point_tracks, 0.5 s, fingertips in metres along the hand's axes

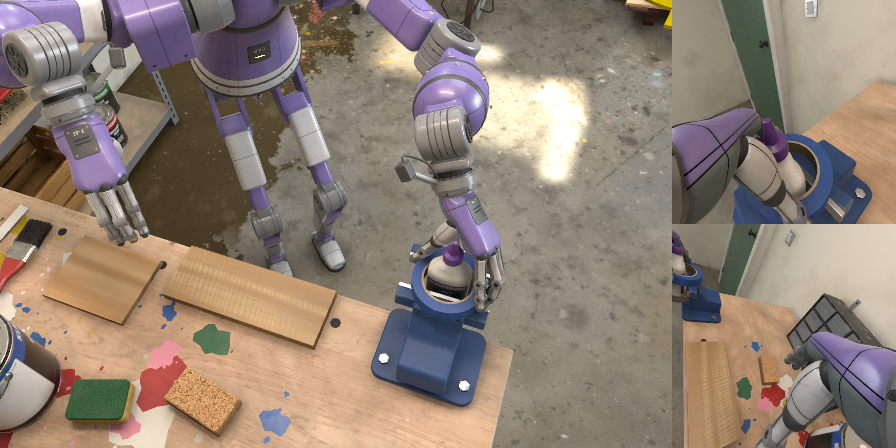R -298 -33 812, 7 56 83, 40 74 -54, 96, tips 15 -12 123, 21 106 124, 4 106 125, -13 107 122. L 174 84 856, -23 77 59, -72 -54 43, 96, tips 16 15 122, 21 -109 123, 4 -106 125, -13 -101 121. Camera 1793, -7 -56 -83
0: (93.3, 144.3, 0.713)
1: (121.0, 172.6, 0.843)
2: (137.2, 230.4, 0.780)
3 thumb: (0.015, -0.012, 0.123)
4 index: (0.021, 0.106, 0.124)
5 middle: (0.004, 0.106, 0.125)
6 ring: (-0.013, 0.107, 0.122)
10: (478.8, 217.0, 0.785)
11: (418.9, 256.7, 0.881)
12: (480.5, 301.1, 0.831)
13 thumb: (0.016, 0.015, 0.122)
14 index: (0.021, -0.109, 0.123)
15 middle: (0.004, -0.106, 0.125)
16 ring: (-0.013, -0.101, 0.121)

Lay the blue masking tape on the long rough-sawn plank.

0: (93.4, 144.5, 0.712)
1: (121.1, 172.7, 0.843)
2: (137.3, 230.6, 0.780)
10: (481.6, 205.6, 0.781)
11: (422.5, 247.5, 0.876)
12: (482.4, 289.9, 0.828)
13 thumb: (0.014, -0.010, 0.127)
14 index: (0.020, -0.091, 0.127)
15 middle: (0.004, -0.098, 0.126)
16 ring: (-0.012, -0.098, 0.122)
